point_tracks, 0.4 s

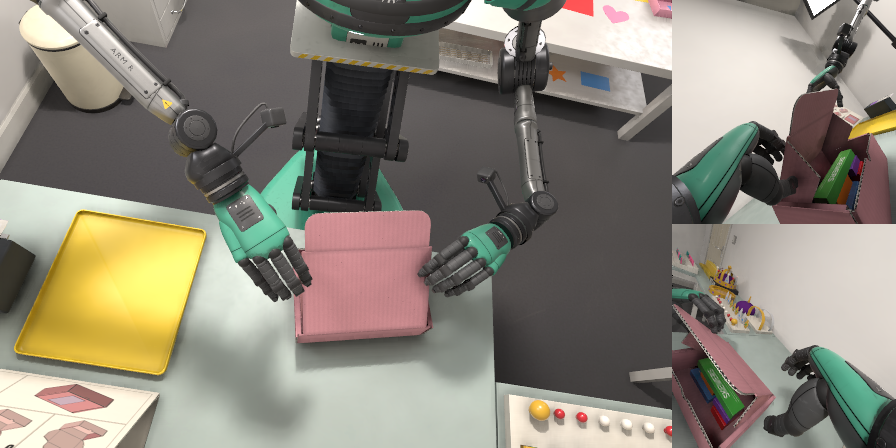R -70 56 606, 23 58 78, 51 61 -61, 70, tips 15 4 125, 21 89 125, 4 89 126, -12 90 121, -28 91 109. L 157 81 686, -76 59 29, 36 0 93, 30, tips 15 -24 124, 21 -70 125, 4 -70 125, -12 -70 121, -28 -72 109. Base. Camera 1524, 10 -42 -90
0: (256.9, 212.1, 0.512)
1: (274.9, 241.7, 0.633)
2: (302.0, 282.5, 0.578)
3: (0.015, 0.004, 0.125)
4: (0.021, 0.089, 0.125)
5: (0.004, 0.089, 0.126)
6: (-0.012, 0.090, 0.121)
7: (-0.028, 0.091, 0.109)
10: (491.3, 229.5, 0.651)
11: (431.1, 269.6, 0.710)
12: (426.7, 272.9, 0.663)
13: (0.015, -0.024, 0.124)
14: (0.021, -0.070, 0.125)
15: (0.004, -0.070, 0.125)
16: (-0.012, -0.070, 0.121)
17: (-0.028, -0.072, 0.109)
base: (0.000, 0.000, 0.000)

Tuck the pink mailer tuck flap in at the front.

0: (281.9, 212.2, 0.483)
1: (282.5, 228.1, 0.609)
2: (303.2, 281.6, 0.569)
7: (-0.028, 0.092, 0.109)
10: (491.4, 229.4, 0.652)
11: (431.3, 269.5, 0.710)
12: (426.9, 272.8, 0.664)
13: (0.015, -0.025, 0.124)
14: (0.021, -0.067, 0.125)
15: (0.004, -0.069, 0.125)
16: (-0.012, -0.069, 0.121)
